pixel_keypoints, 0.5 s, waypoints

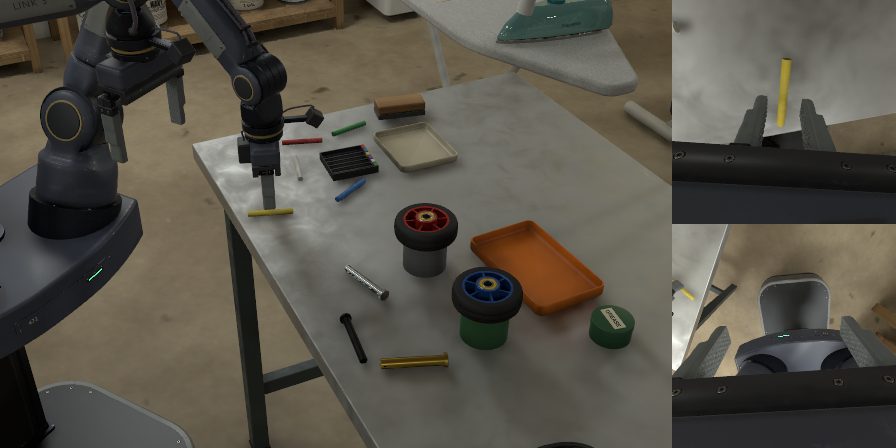R -257 -124 1262, 2 82 58, -52 50 -69, 110. L -117 -49 1594, 3 82 58, 9 57 -81, 32. Camera 914, -2 -82 -57

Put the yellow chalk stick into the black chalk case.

R301244500344335500281395500 L429386510
